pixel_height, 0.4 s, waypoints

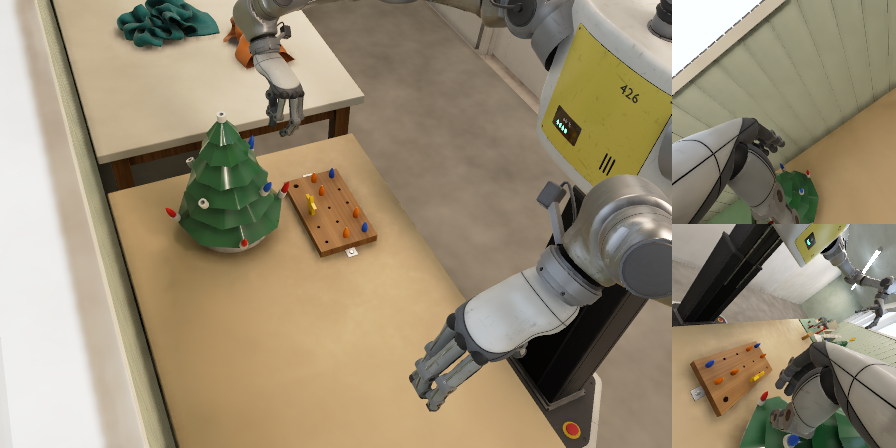R -70 869 1048, -15 95 -26, 67 -10 -73, 28, tips 15 29 134, 26 73 136, 7 72 135, -11 43 70. L 184 617 351, 0 100 0, 91 0 41, 104, tips 9 10 133, 25 -112 135, 6 -113 135, -11 -113 131. Base. Camera 1059, 4 75 66, 100 -6 0

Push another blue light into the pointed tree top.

R331160072527536479501t500500500i500500500m500500500r500500501 L468361442 B500500500
